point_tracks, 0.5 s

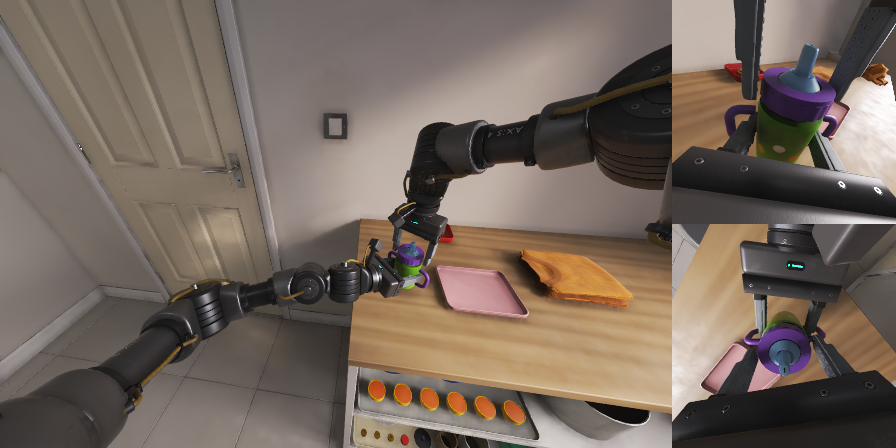R 195 75 581, 0 83 56, -74 -37 56, 76. L 195 125 616, 85 -3 52, 47 49 -74, 64. Base. Camera 524, 0 -83 -55
0: (419.8, 212.1, 0.515)
1: (428.1, 260.5, 0.554)
2: (393.8, 243.9, 0.608)
10: (372.7, 275.1, 0.553)
11: (417.4, 278.6, 0.585)
12: (395.8, 259.1, 0.647)
base: (0.000, 0.000, 0.000)

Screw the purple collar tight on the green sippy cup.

0: (419.5, 212.3, 0.516)
1: (422.9, 258.3, 0.562)
2: (398.0, 246.3, 0.602)
10: (372.8, 275.5, 0.553)
11: (415.4, 277.1, 0.590)
12: (397.5, 260.9, 0.641)
